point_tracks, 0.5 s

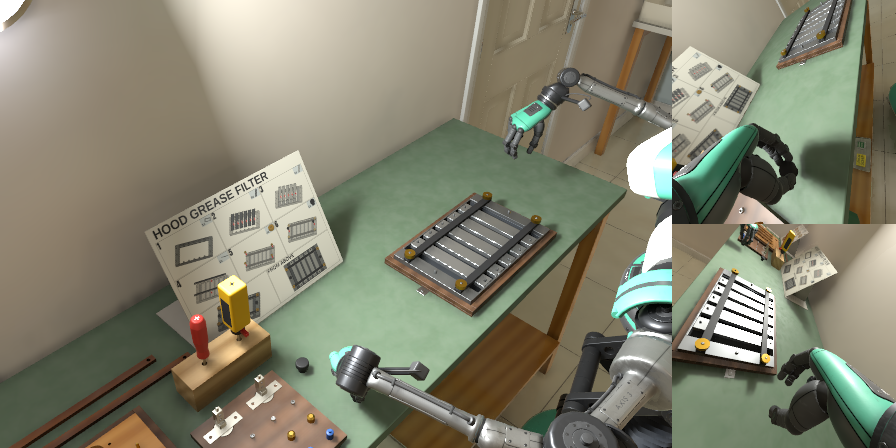R 510 -199 1607, -1 77 63, -94 22 -28, 37, tips 15 21 124, 23 73 125, 6 73 125, -10 40 66, -21 39 60. L 44 317 1119, -2 78 62, 2 62 -78, 16, tips 15 -32 124, 24 -62 125, 5 -65 125, -10 -40 60, -21 -40 54. Base. Camera 991, 1 -78 -62
0: (530.4, 111.2, 1.531)
1: (529.6, 148.4, 1.615)
2: (512.0, 152.2, 1.599)
3: (0.015, 0.021, 0.124)
4: (0.023, 0.073, 0.125)
5: (0.006, 0.073, 0.125)
6: (-0.010, 0.040, 0.066)
7: (-0.021, 0.039, 0.060)
10: (360.9, 348.3, 1.044)
11: (358.5, 397.4, 1.104)
12: (357.4, 381.3, 1.133)
13: (0.015, -0.032, 0.124)
14: (0.024, -0.062, 0.125)
15: (0.005, -0.065, 0.125)
16: (-0.010, -0.040, 0.060)
17: (-0.021, -0.040, 0.054)
base: (0.000, 0.000, 0.000)

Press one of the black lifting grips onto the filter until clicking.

0: (530.6, 111.1, 1.531)
1: (529.7, 148.5, 1.615)
2: (512.1, 152.2, 1.599)
10: (396.8, 294.0, 1.091)
11: (392.2, 341.0, 1.157)
12: (391.2, 332.7, 1.174)
13: (0.019, -0.064, 0.109)
14: (0.021, -0.045, 0.118)
15: (0.005, -0.049, 0.118)
16: (-0.010, -0.041, 0.057)
17: (-0.021, -0.041, 0.052)
